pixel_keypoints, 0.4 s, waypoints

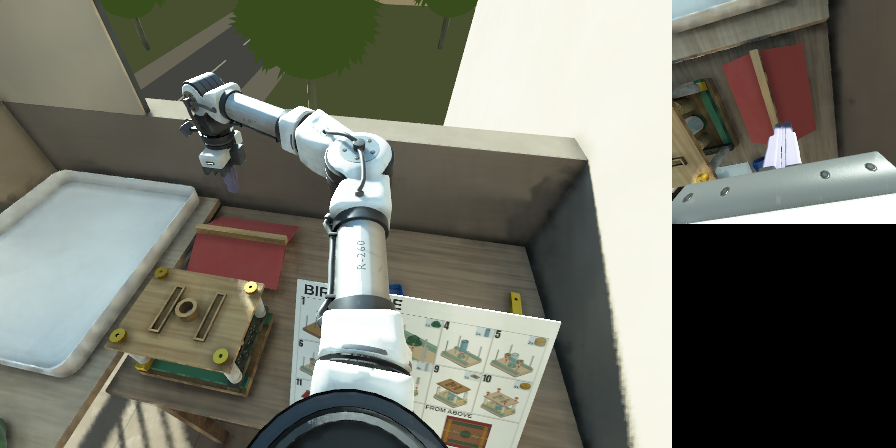R -248 -91 749, -1 69 73, 18 -71 68, 0. Base. Camera 718, 0 -68 -73

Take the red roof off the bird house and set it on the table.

R385420523392492500403465540 B500500500
